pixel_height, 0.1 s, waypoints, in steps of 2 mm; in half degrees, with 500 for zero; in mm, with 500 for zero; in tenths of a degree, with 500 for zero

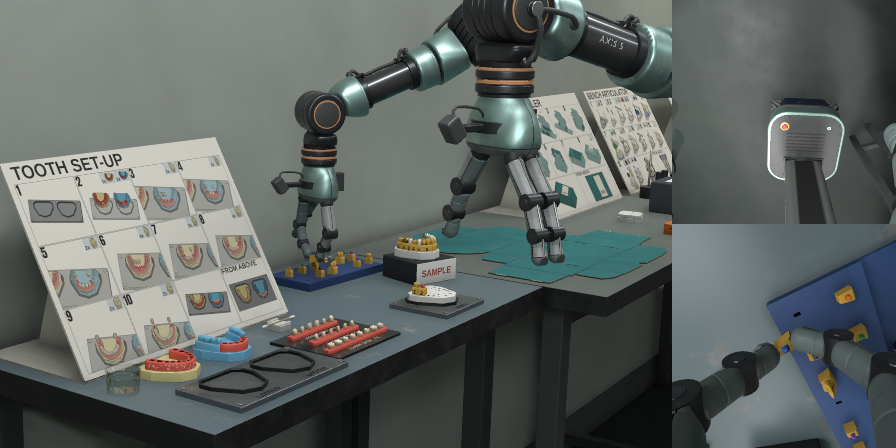R -23 407 1849, 0 100 0, -48 0 88, 52, tips 0 -11 144, 12 12 144, -12 102 129. L 174 233 1149, 0 100 0, -56 0 83, 126, tips 0 75 145, 12 -74 147, -12 -74 147. Base. Camera 1293, 0 19 98, 100 -2 0

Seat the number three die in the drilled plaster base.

R342250447500444500496t500503499i500497499m500500500 L497235530500500500500 B500500500
